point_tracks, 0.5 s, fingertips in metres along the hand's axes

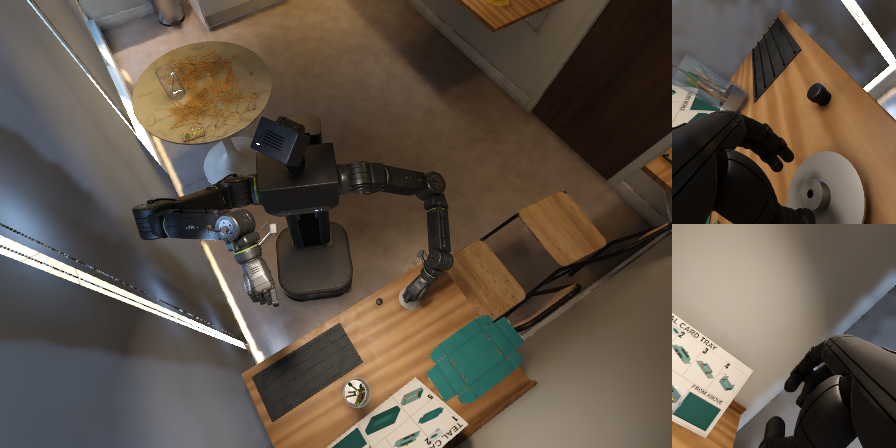R -152 181 845, 19 73 66, 38 56 -73, 15, tips 14 20 90, 14 59 92, 5 37 62, -8 34 55, -18 33 50. L 295 275 1340, 3 58 82, 77 -54 35, 42, tips 12 -12 105, 20 -67 105, 5 -67 106, -8 -34 56, -18 -33 50. Base. Camera 2205, 0 -42 -91
0: (257.0, 265.0, 0.767)
1: (271.6, 291.7, 0.858)
2: (275.1, 301.9, 0.833)
3 thumb: (0.014, 0.020, 0.090)
4 index: (0.014, 0.059, 0.092)
5 middle: (0.005, 0.037, 0.062)
6 ring: (-0.008, 0.034, 0.055)
7 little: (-0.018, 0.033, 0.050)
10: (415.7, 279.8, 1.242)
11: (416.2, 288.6, 1.351)
12: (405.3, 298.3, 1.329)
13 thumb: (0.012, -0.012, 0.105)
14 index: (0.020, -0.067, 0.105)
15 middle: (0.005, -0.067, 0.106)
16 ring: (-0.008, -0.034, 0.056)
17 little: (-0.018, -0.033, 0.050)
base: (0.000, 0.000, 0.000)

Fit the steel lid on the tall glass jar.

0: (257.0, 264.9, 0.767)
1: (271.6, 291.6, 0.858)
2: (275.1, 301.9, 0.833)
4 index: (0.014, 0.058, 0.092)
7 little: (-0.018, 0.034, 0.050)
10: (416.6, 288.6, 1.252)
11: (415.6, 291.2, 1.370)
12: (404.7, 301.3, 1.353)
13 thumb: (0.013, -0.012, 0.105)
15 middle: (0.005, -0.067, 0.105)
16 ring: (-0.008, -0.034, 0.055)
17 little: (-0.018, -0.034, 0.050)
